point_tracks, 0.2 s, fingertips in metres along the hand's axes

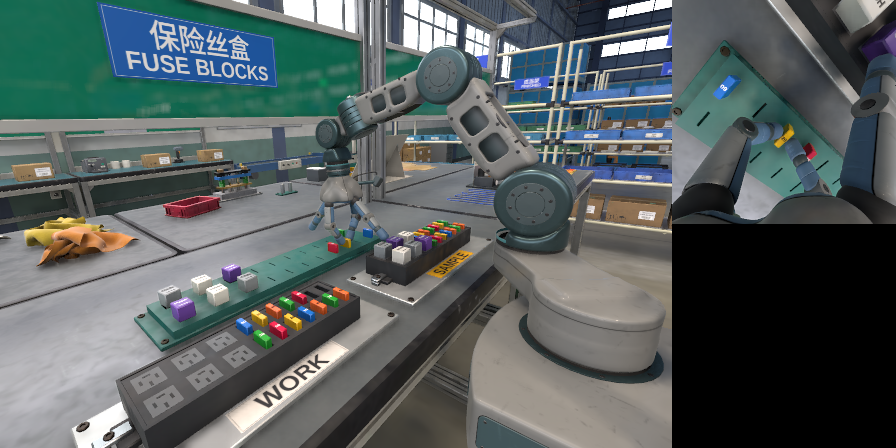R 24 33 843, 11 97 23, -68 24 -69, 11, tips 0 -15 158, 124 0 138, 0 15 158, -124 0 138. Base. Camera 326, -4 -96 -29
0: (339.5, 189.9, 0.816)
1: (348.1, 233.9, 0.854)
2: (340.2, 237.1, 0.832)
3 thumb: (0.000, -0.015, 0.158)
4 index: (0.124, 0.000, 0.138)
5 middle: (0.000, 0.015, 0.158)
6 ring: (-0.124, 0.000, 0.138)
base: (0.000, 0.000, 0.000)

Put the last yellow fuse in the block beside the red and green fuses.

0: (339.5, 190.2, 0.816)
1: (346.7, 234.7, 0.850)
2: (341.6, 236.7, 0.837)
3 thumb: (0.000, -0.009, 0.158)
4 index: (0.123, 0.000, 0.139)
5 middle: (0.000, 0.009, 0.158)
